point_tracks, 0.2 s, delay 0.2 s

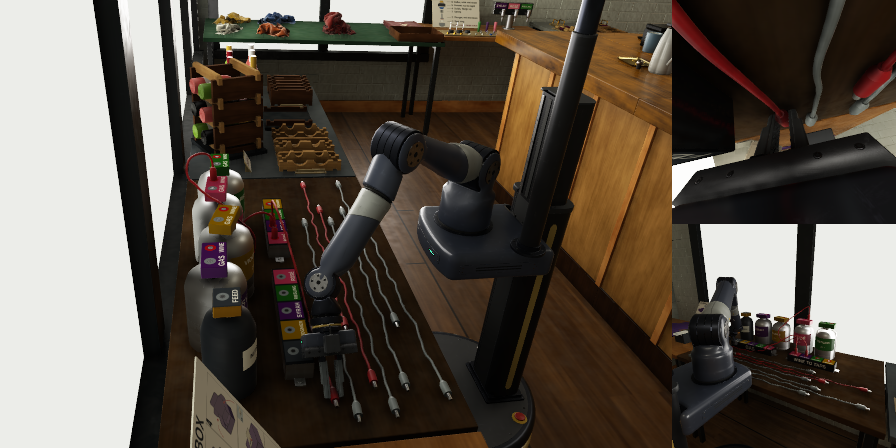R -5 346 1166, 11 96 -24, 98 -5 21, 16. Base. Camera 891, 6 -87 -49
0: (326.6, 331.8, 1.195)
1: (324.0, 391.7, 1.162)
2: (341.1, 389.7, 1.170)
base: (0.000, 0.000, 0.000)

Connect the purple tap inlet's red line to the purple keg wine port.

0: (328.7, 295.7, 1.175)
1: (328.4, 355.1, 1.153)
2: (337.1, 354.1, 1.162)
